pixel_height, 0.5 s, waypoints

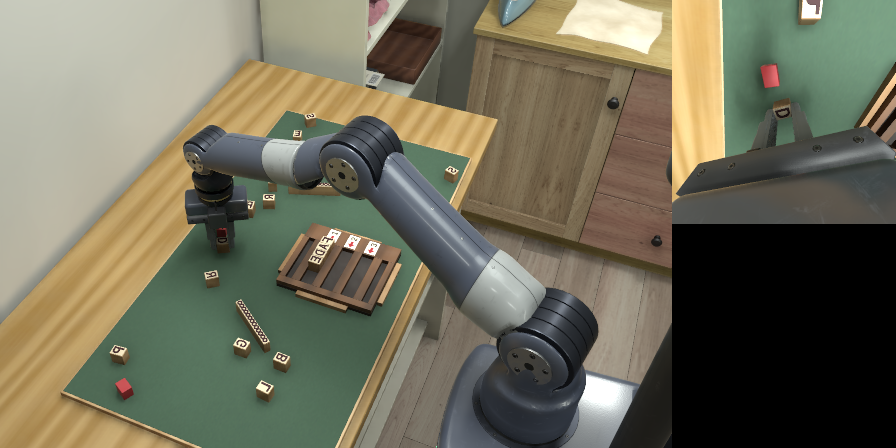R -211 1039 1018, 0 100 0, 99 0 13, 23. Base. Camera 1079, 0 70 72, 100 -1 0

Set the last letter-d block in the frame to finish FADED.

R224229075500504501487 B500500500
